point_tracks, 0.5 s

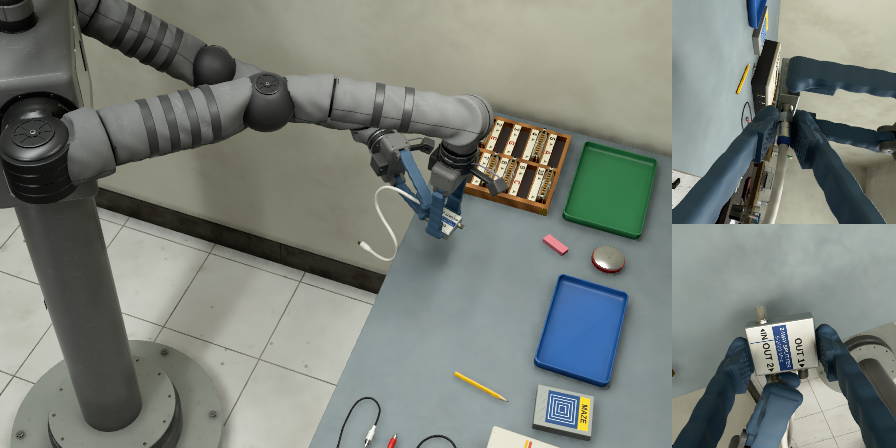R 202 -11 1797, -6 66 75, -56 60 -57, 54. L 173 -30 1823, 43 73 -53, 9 -62 -78, 10. Camera 2241, 2 -67 -74
0: (452.3, 172.5, 1.706)
1: (452.5, 205.4, 1.818)
2: (433.1, 229.0, 1.776)
10: (396.7, 163.4, 1.887)
11: (427.2, 202.2, 1.811)
12: (424.6, 212.3, 1.835)

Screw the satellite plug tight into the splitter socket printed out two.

0: (452.3, 172.3, 1.706)
1: (451.1, 206.8, 1.815)
2: (434.4, 227.2, 1.778)
10: (396.5, 156.6, 1.864)
11: (425.1, 205.6, 1.811)
12: (426.3, 209.9, 1.837)
